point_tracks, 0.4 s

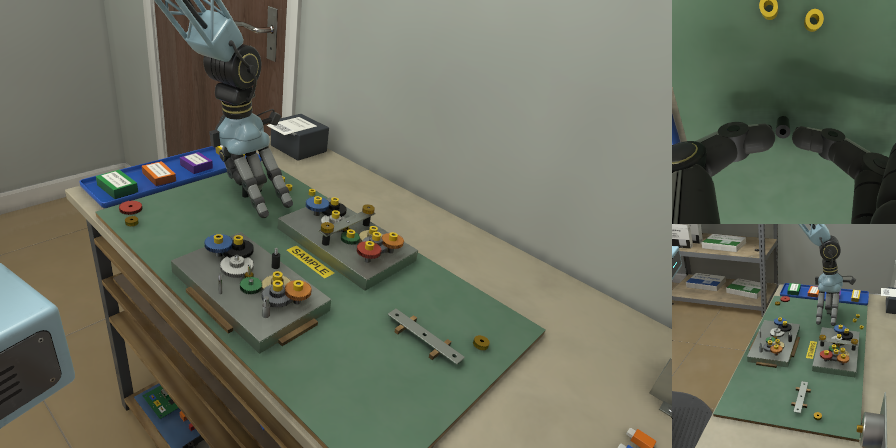R -203 -85 1133, -2 80 60, 63 48 -61, 16, tips 0 -21 158, 30 122 159, 0 18 161, -30 122 159. Camera 596, 10 -84 -54
0: (239.4, 136.7, 1.060)
1: (240.2, 181.5, 1.143)
2: (248.6, 188.4, 1.122)
3: (0.000, -0.021, 0.158)
4: (0.030, 0.122, 0.159)
5: (0.000, 0.018, 0.161)
6: (-0.030, 0.122, 0.159)

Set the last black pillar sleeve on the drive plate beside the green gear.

0: (239.7, 138.2, 1.062)
1: (240.8, 183.0, 1.145)
2: (248.8, 189.6, 1.124)
3: (0.000, -0.020, 0.158)
4: (0.030, 0.126, 0.156)
5: (0.000, 0.016, 0.160)
6: (-0.030, 0.126, 0.156)
